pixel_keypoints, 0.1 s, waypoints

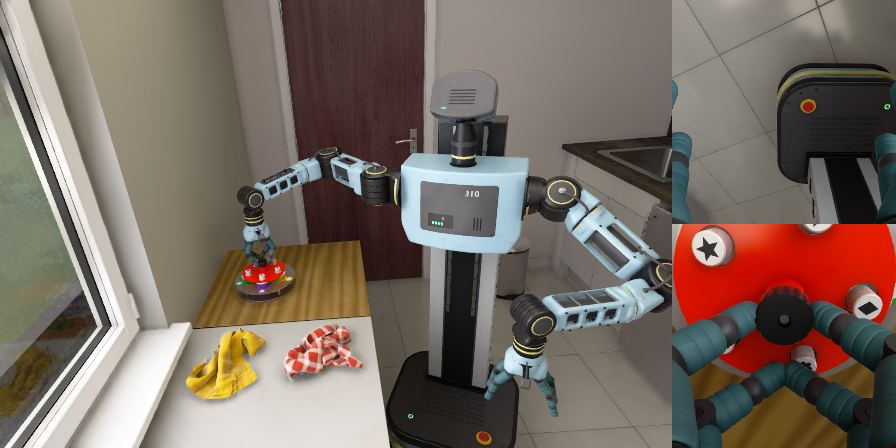R -252 117 1418, 8 91 41, -92 23 -33, 22, tips 19 -19 130, 19 20 131, -19 5 125, -19 -5 125. L 412 384 942, 8 90 42, -91 -11 40, 112, tips 19 66 131, 19 -66 131, -19 -66 131, -19 66 131. Base. Camera 1493, -8 -90 -42

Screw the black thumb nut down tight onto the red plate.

R424502500433551492426550510t500528485i500458472m500476483r500524483 L688693500 B500500500
